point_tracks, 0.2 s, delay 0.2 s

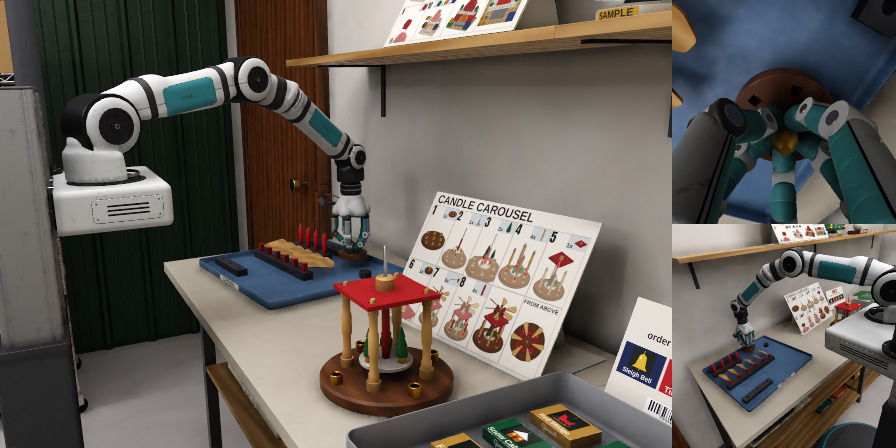R 46 62 1743, 3 98 22, 100 -4 6, 11, tips 0 -13 146, 13 -4 146, 7 12 147, -8 11 146, -12 -4 146. Base. Camera 506, -2 -98 -22
0: (350.3, 203.0, 1.717)
1: (345.8, 245.1, 1.742)
2: (356.8, 244.6, 1.744)
3: (0.000, -0.013, 0.146)
4: (0.013, -0.004, 0.146)
5: (0.007, 0.012, 0.147)
6: (-0.008, 0.011, 0.146)
7: (-0.012, -0.004, 0.146)
base: (0.000, 0.000, 0.000)

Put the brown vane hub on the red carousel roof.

0: (350.9, 197.2, 1.691)
1: (346.5, 239.9, 1.717)
2: (357.2, 239.6, 1.718)
3: (0.000, 0.007, 0.133)
4: (-0.015, 0.005, 0.125)
5: (-0.009, -0.013, 0.125)
6: (0.009, -0.012, 0.126)
7: (0.013, 0.005, 0.126)
